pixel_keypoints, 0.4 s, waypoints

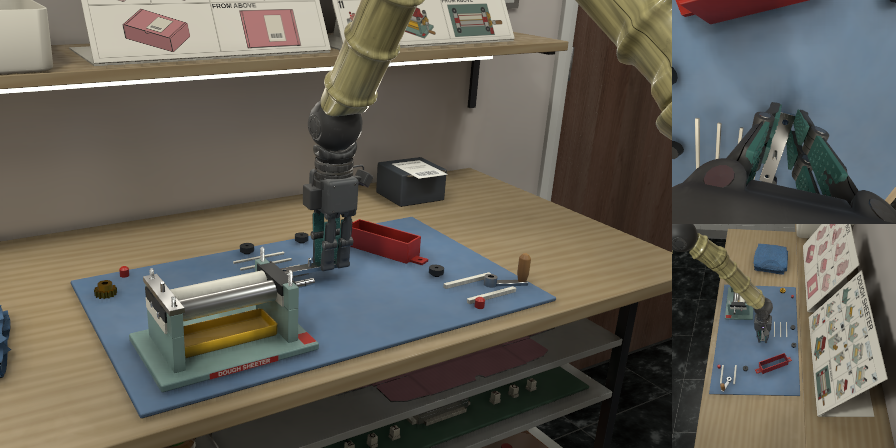R -8 54 1267, -3 93 37, 45 34 -83, 20. Base. Camera 562, 3 -93 -37

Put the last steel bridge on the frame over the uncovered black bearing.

R485422431484523432484534434 B500500500
